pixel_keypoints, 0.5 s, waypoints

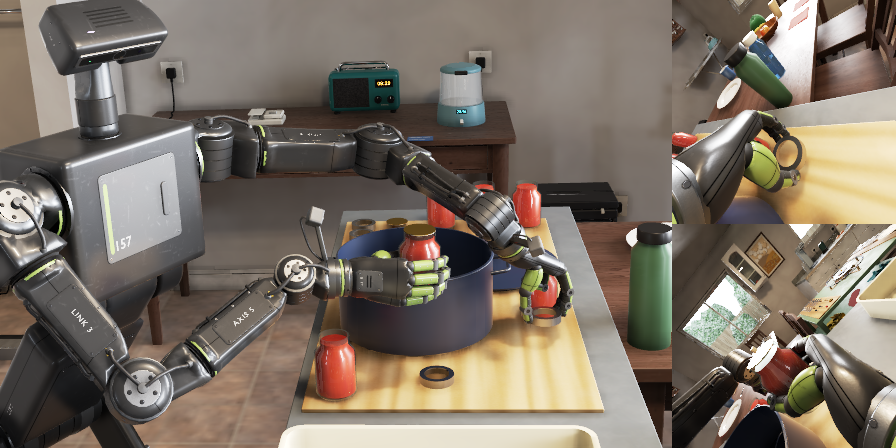R 146 57 1674, 70 -18 69, 71 19 -68, 50, tips 16 13 124, 20 78 125, 4 79 125, -13 80 121, -27 83 109. L 367 155 1822, 6 94 33, -89 20 -41, 51, tips 15 -14 124, 24 -80 126, 6 -79 125, -10 -41 57, -22 -41 51. Base. Camera 1634, -5 -94 -33

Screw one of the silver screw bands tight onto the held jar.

R539574500575545497601556503t501535492i500481497m500488497r501493499l501498500 L705427472693533472712520476t502476496i498513499m500512497r500499499l500500500
